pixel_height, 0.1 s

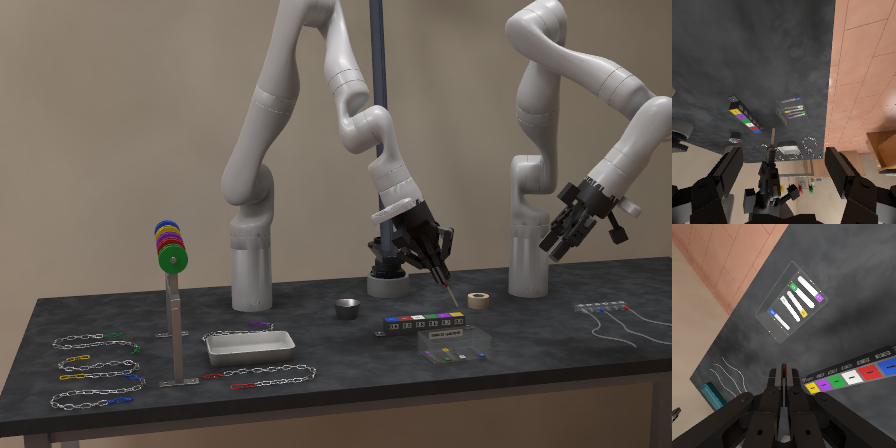R 197 406 1661, 45 88 -12, -78 46 44, 2. L 401 354 1618, -62 78 2, -3 0 -100, 85. Camera 555, 0 18 98, 100 1 0

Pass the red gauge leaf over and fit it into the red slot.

R435270149505511507498 L551248202
